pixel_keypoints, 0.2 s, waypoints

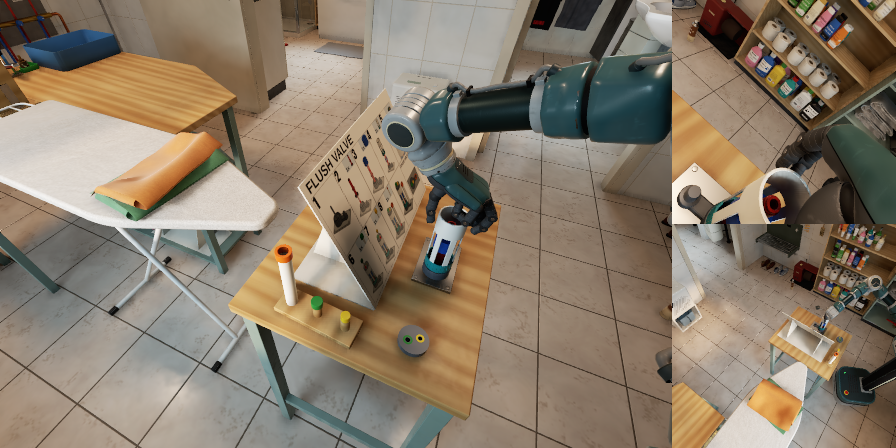R 220 -6 598, 1 71 70, 96 18 -20, 64, tips 14 6 124, 24 84 126, 6 85 126, -10 42 58, -22 41 52. Base. Head -3 45. Camera 577, 0 -71 -71

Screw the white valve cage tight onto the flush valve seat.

R634414503593499478637489525t500500500i500501500m500501500r500497504l501498506 B500500500 E501500
